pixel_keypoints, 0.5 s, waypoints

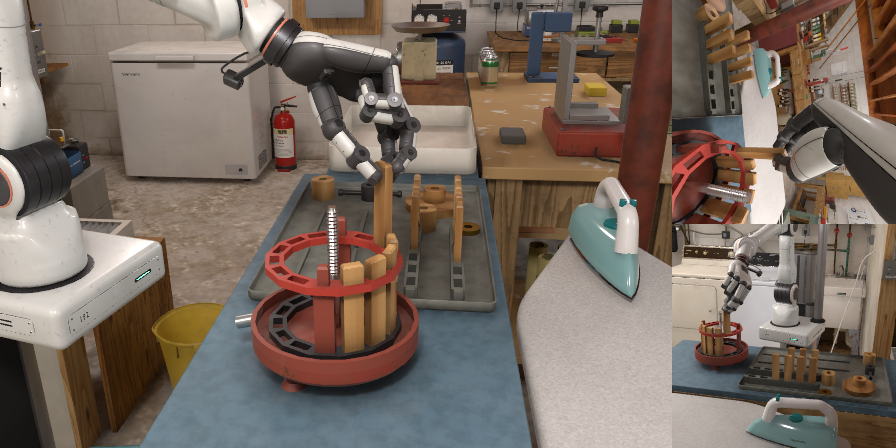R 61 -75 900, 35 92 -17, 87 -26 43, 7, tips 22 52 176, 34 80 178, 9 81 177, -14 61 80, -31 60 72. Base. Camera 538, -2 -93 -38

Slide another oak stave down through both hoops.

R513376532538496533550490530t501510497i498493497m500495498r500500500l501500500 B500500500
